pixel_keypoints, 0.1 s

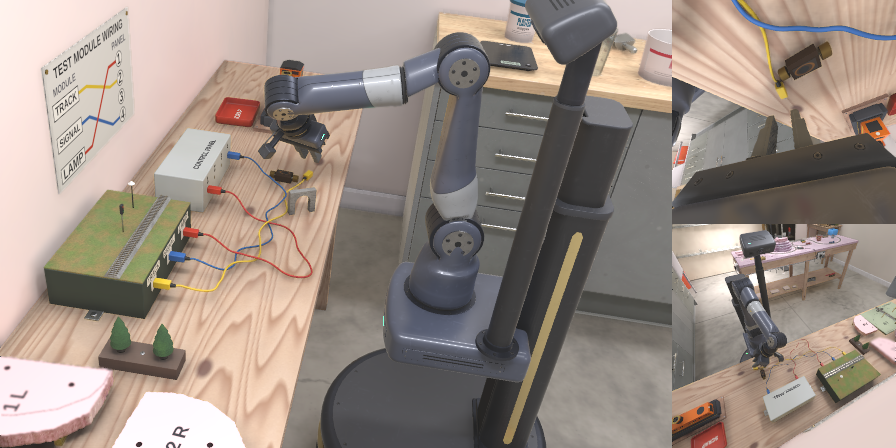R -55 -152 1532, 20 39 90, -89 -32 34, 22. Base. Camera 771, 10 -84 -54

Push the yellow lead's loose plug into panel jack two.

R460356502482402502466394502 B500500500
